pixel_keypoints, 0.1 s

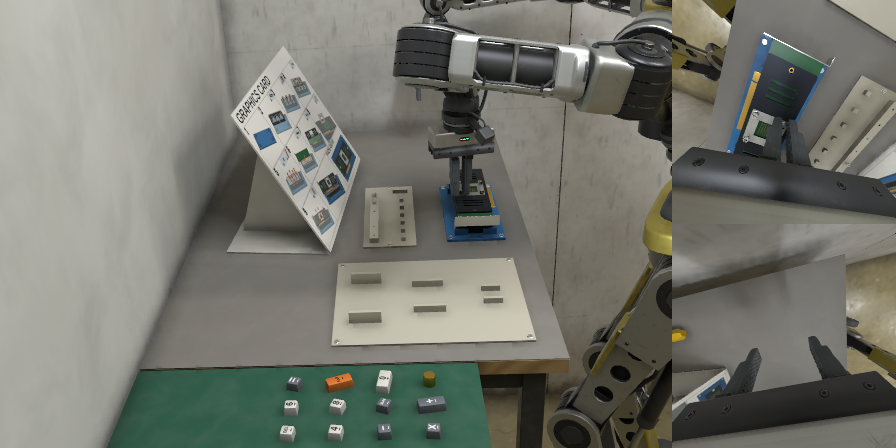R 224 -291 1833, 6 89 46, 100 -4 -7, 67. L 231 -67 1525, 6 89 46, -99 12 -9, 8. Base. Camera 722, -7 -89 -46

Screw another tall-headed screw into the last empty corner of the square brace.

R598225500579306500618303500 L623354500611447499634443500 B500500500
